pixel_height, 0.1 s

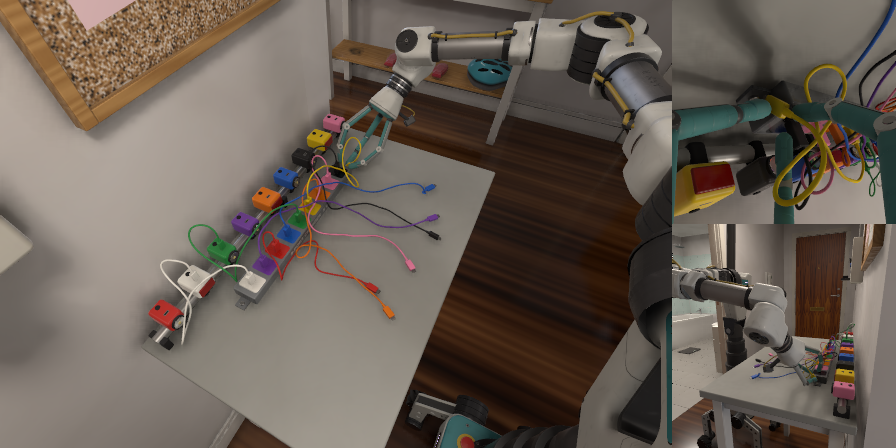R 5 644 708, -58 68 -45, -13 -62 -77, 21, tips 0 -19 199, 11 8 198, -16 9 199. Base. Camera 681, -3 79 62, 100 4 0

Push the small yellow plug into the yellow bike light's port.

R347162037507502503503t500500500i505502501m500500500 B500500500
